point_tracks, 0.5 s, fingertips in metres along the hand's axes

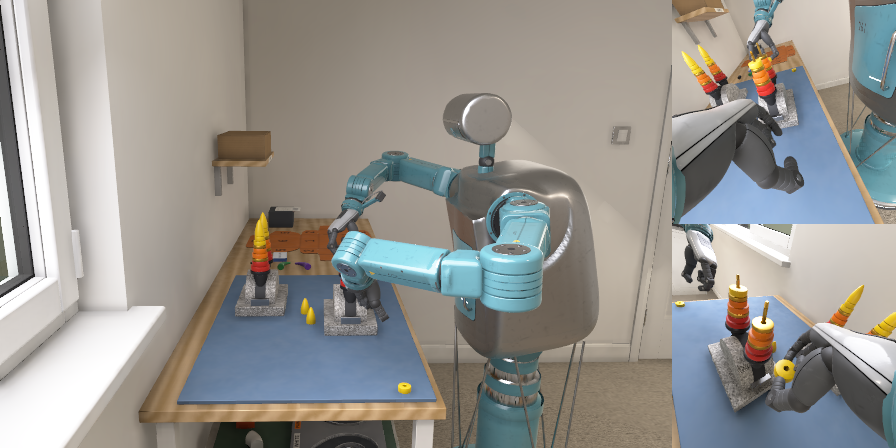R 34 91 1457, 22 97 -13, -84 12 -53, 16, tips 17 24 106, 17 67 108, 6 44 67. L 89 193 1134, 39 85 35, 33 22 -92, 25, tips 16 -19 107, 16 -74 108, 6 -43 74. Base. Camera 573, 1 -97 -23
0: (337.6, 214.1, 1.473)
1: (352.6, 255.2, 1.466)
2: (341.8, 257.1, 1.447)
3 thumb: (0.017, 0.024, 0.106)
4 index: (0.017, 0.067, 0.108)
5 middle: (0.006, 0.044, 0.067)
10: (355.4, 266.9, 1.092)
11: (380.8, 317.1, 1.113)
12: (372.4, 309.3, 1.154)
13 thumb: (0.016, -0.019, 0.107)
14 index: (0.016, -0.074, 0.108)
15 middle: (0.006, -0.043, 0.074)
base: (0.000, 0.000, 0.000)

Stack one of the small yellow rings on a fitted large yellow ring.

0: (335.0, 182.0, 1.401)
1: (353.2, 224.0, 1.405)
2: (344.7, 226.2, 1.380)
3 thumb: (0.017, 0.026, 0.106)
4 index: (0.017, 0.064, 0.107)
10: (378.3, 306.3, 1.027)
11: (404.6, 362.1, 1.034)
12: (399.6, 351.5, 1.078)
13 thumb: (0.016, -0.018, 0.107)
